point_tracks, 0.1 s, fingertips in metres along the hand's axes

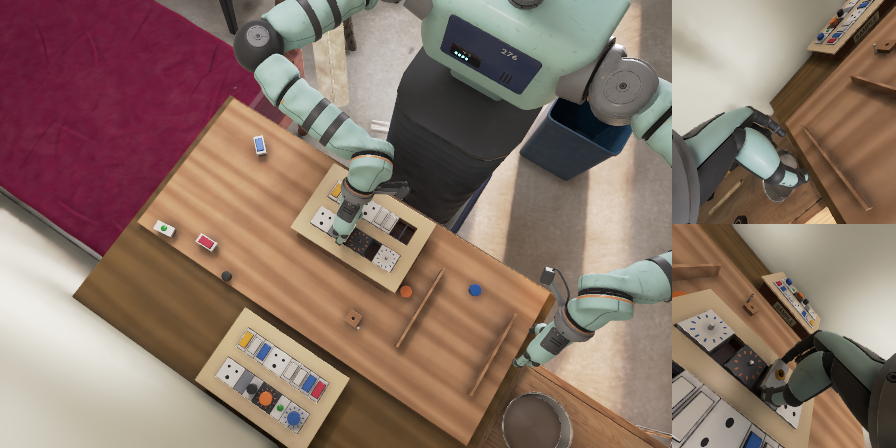R 22 14 1030, 0 24 97, -54 81 -21, 26, tips 13 12 105, 13 64 105, 6 38 53. L 353 229 909, -1 25 97, 56 -80 21, 36, tips 13 -6 104, 13 -73 105, 5 -37 63. Base. Camera 1107, 0 -24 -97
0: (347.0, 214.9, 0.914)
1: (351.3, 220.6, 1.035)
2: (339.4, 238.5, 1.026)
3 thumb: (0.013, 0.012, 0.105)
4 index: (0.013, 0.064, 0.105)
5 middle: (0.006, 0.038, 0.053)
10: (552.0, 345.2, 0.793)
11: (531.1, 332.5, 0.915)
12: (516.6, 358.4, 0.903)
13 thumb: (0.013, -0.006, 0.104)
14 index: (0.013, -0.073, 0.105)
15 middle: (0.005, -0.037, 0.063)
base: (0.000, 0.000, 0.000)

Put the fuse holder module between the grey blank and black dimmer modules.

0: (347.0, 215.1, 0.916)
1: (349.5, 223.6, 1.035)
2: (341.5, 235.6, 1.029)
3 thumb: (0.013, 0.025, 0.103)
4 index: (0.014, 0.051, 0.103)
10: (551.8, 344.9, 0.793)
11: (530.9, 332.4, 0.915)
12: (516.5, 358.2, 0.903)
15 middle: (0.005, -0.036, 0.063)
